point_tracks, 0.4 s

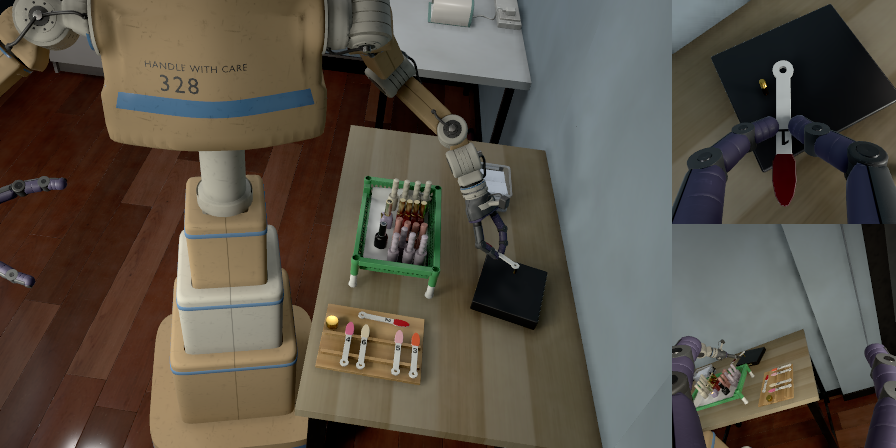R -417 9 889, 99 16 3, -14 92 -36, 126, tips 0 -74 146, 0 74 147. L 384 65 1496, 38 90 20, -73 43 -53, 6, tips 0 12 145, 0 -11 146. Base. Camera 1123, 7 -72 -69
0: (-45.6, 215.8, 0.885)
1: (55.4, 183.1, 0.915)
2: (23.3, 279.1, 0.863)
3: (0.000, -0.074, 0.146)
4: (0.000, 0.074, 0.147)
10: (479.5, 204.7, 1.471)
11: (493.2, 253.1, 1.489)
12: (499.9, 248.0, 1.503)
13: (0.000, 0.012, 0.145)
14: (0.000, -0.011, 0.146)
base: (0.000, 0.000, 0.000)

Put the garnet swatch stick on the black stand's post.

0: (-45.7, 215.9, 0.885)
1: (55.3, 183.3, 0.915)
2: (23.1, 279.2, 0.863)
10: (483.4, 202.0, 1.481)
11: (497.3, 249.3, 1.502)
12: (502.2, 245.4, 1.513)
13: (0.000, 0.000, 0.140)
14: (0.000, 0.006, 0.138)
